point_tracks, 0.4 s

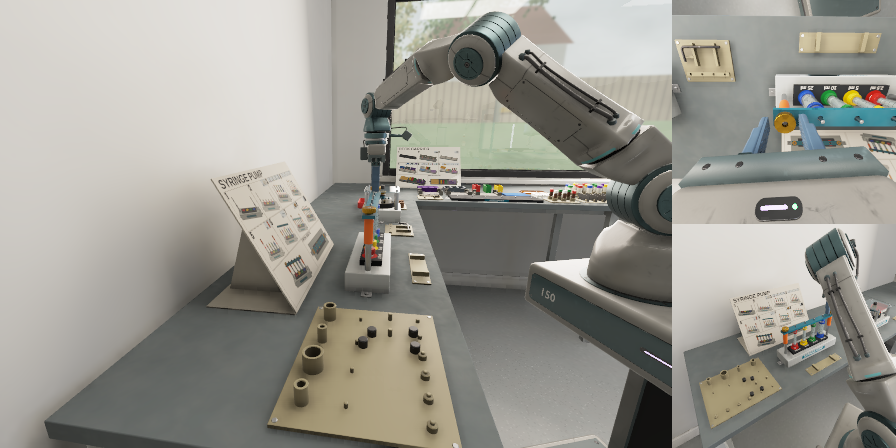R 116 -112 951, 1 97 25, -7 25 -96, 42. Camera 338, -1 -96 -26
0: (375.0, 143.5, 0.921)
1: (373.7, 183.8, 0.981)
2: (374.6, 186.7, 0.921)

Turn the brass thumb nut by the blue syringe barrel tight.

0: (375.0, 143.3, 0.920)
1: (365.8, 184.1, 0.971)
2: (382.8, 186.0, 0.930)
